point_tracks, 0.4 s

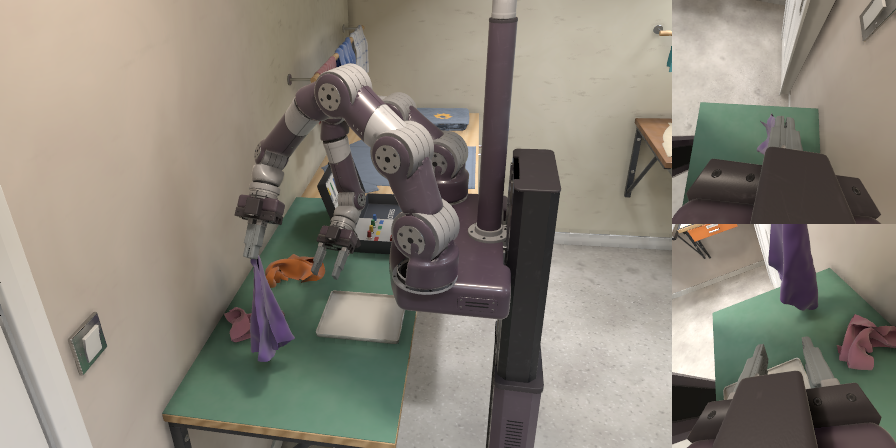R -28 126 1581, -32 87 -38, -90 -15 41, 51. L -186 63 1304, -19 97 -14, -94 -14 31, 2. Base. Camera 1040, -6 -88 -47
0: (339.0, 231.1, 1.627)
1: (336.5, 273.1, 1.567)
2: (312.9, 268.1, 1.596)
10: (261.4, 198.9, 1.320)
11: (245.7, 251.2, 1.307)
12: (254.7, 252.7, 1.300)
base: (0.000, 0.000, 0.000)

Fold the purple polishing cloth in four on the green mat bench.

10: (259.7, 192.7, 1.321)
11: (247.2, 245.5, 1.300)
12: (258.2, 246.3, 1.295)
